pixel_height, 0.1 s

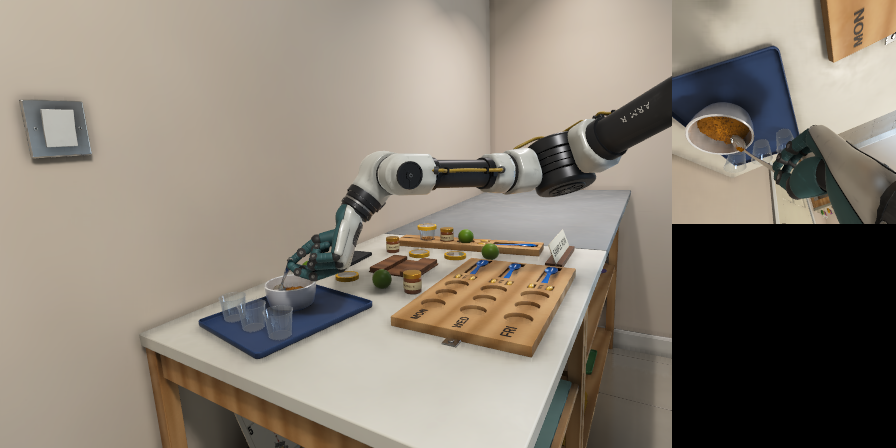R -86 200 715, -97 25 4, 20 88 -43, 0, tips 16 41 124, 24 51 125, 6 51 125, -10 43 56, -22 42 51. Base. Camera 316, -1 18 98, 100 7 0

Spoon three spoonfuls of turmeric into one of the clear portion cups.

R295266110519496491500t500505498i500497500m500496498r500500500l500500500 B500500500
